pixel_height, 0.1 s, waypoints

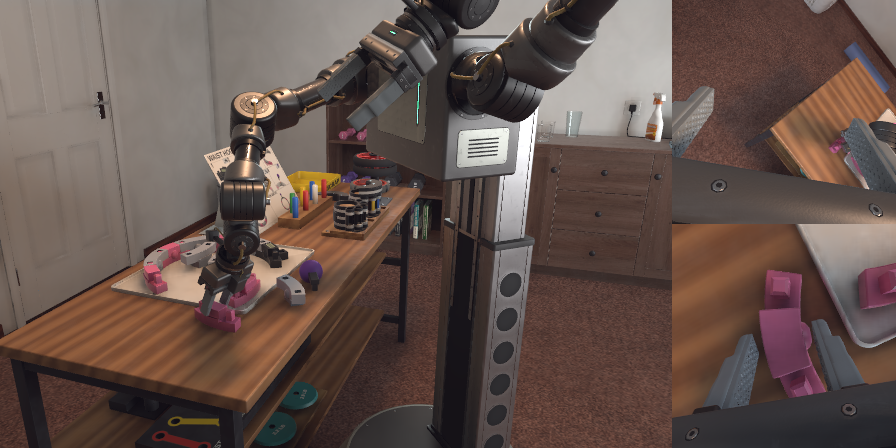R -267 548 1105, -37 89 26, 57 0 82, 46. L 8 76 740, -74 66 -11, -33 -21 92, 110. Base. Camera 597, 0 31 95, 100 0 0

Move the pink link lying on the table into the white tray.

R214303050500499500454 L341103521 B500500500
